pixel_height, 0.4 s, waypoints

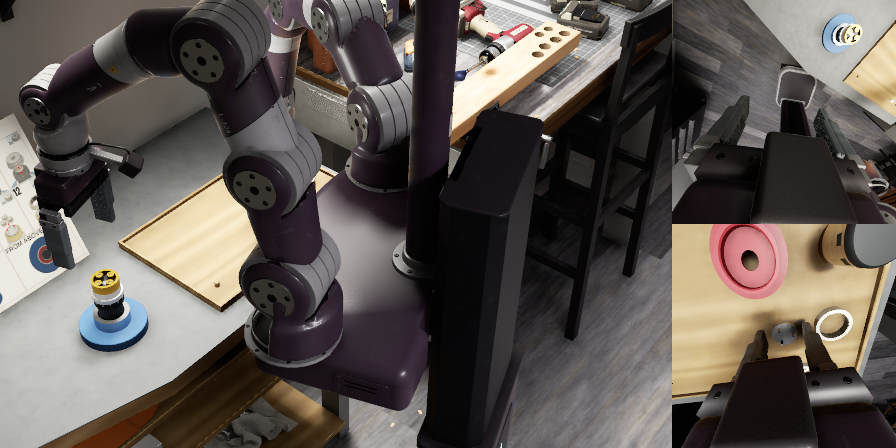R -126 1276 1639, 0 100 -1, 65 0 76, 51. L -354 910 1068, 0 100 0, 36 0 93, 94. Base. Camera 1309, -1 64 77, 100 1 0

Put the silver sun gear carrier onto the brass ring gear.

R280188030501500499500 L083234399500500500500 B500500500
